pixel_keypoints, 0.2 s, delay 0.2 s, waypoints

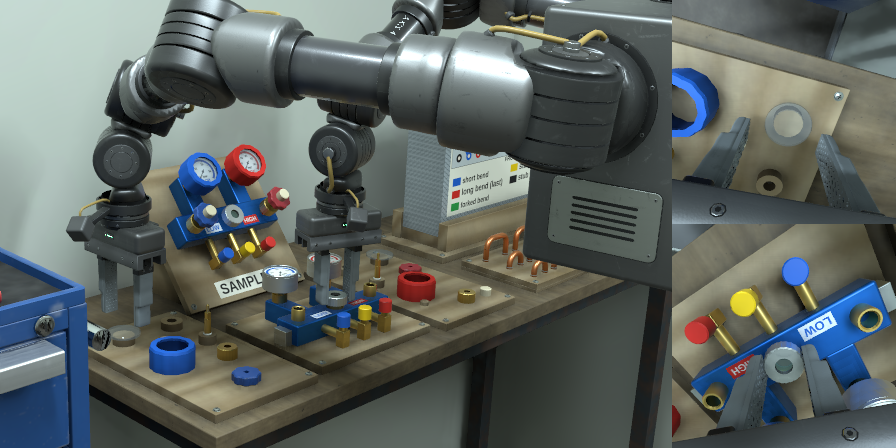R -1 96 1556, -4 96 29, -88 10 -47, 31. L -276 112 1469, -4 96 29, -74 -22 63, 58. Base. Camera 595, 4 -96 -29

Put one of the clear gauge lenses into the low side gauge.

R502478500513605489484598511 L290495500273614500310638500 B500500500
